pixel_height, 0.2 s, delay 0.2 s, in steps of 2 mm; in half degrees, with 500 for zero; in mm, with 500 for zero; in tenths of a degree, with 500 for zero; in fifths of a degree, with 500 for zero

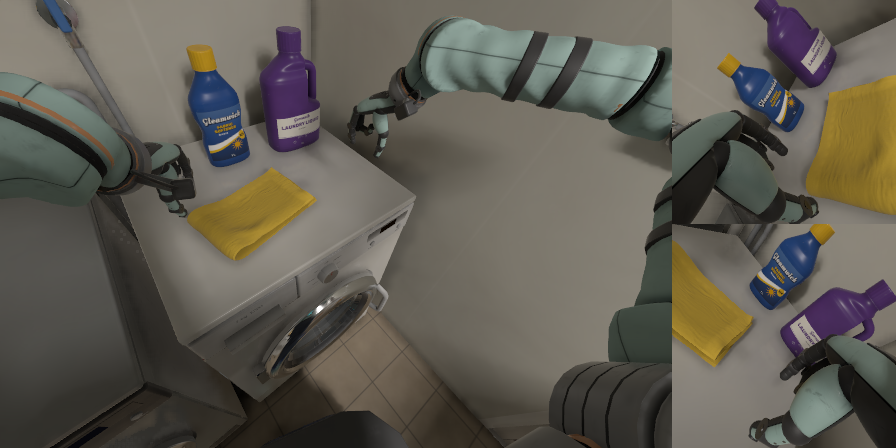R 77 270 442, 0 100 0, -72 0 69, 32, tips 13 9 105, 13 70 106, 5 37 62. L -208 274 283, -2 99 15, 14 16 -98, 32, tips 12 -9 104, 13 -70 105, 5 -36 62. Base. Head -20 38. Camera 1291, 6 76 65, 100 -7 0

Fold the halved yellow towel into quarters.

R364144510500500500501t500500500i500500500m500500500 L149208516494498500501t500500500i500500500m500500500 B500500500
